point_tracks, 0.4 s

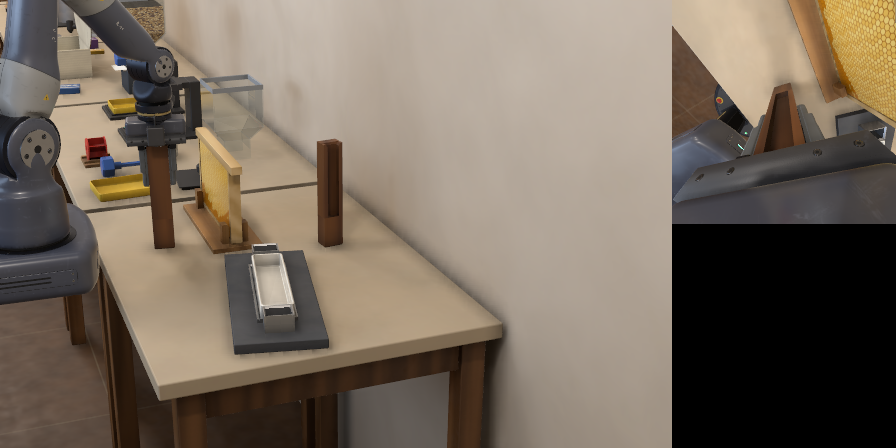R -341 -88 2053, 2 94 35, 99 -7 14, 40. Base. Camera 777, -1 -94 -35
0: (153.9, 117.2, 2.011)
1: (142.9, 178.6, 2.049)
2: (174.2, 176.6, 2.057)
base: (0.000, 0.000, 0.000)

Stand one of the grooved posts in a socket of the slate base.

0: (153.9, 108.6, 2.005)
1: (145.3, 170.2, 2.043)
2: (171.6, 168.6, 2.050)
